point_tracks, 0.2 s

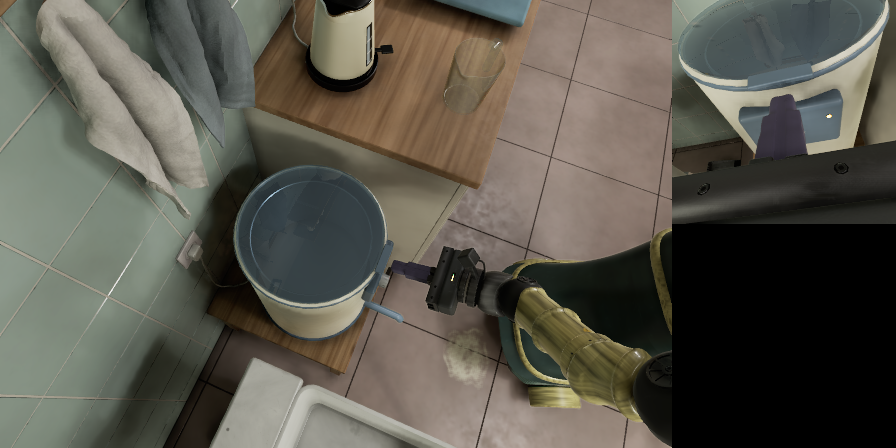R 120 83 834, -88 -21 44, 38 -85 36, 0. Camera 1499, 3 -38 -92
0: (460.5, 283.2, 0.781)
1: (395.9, 271.1, 0.830)
2: (399.4, 261.8, 0.837)

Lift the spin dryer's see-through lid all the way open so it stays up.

0: (451.8, 280.7, 0.785)
1: (388.0, 268.8, 0.834)
2: (391.5, 259.6, 0.841)
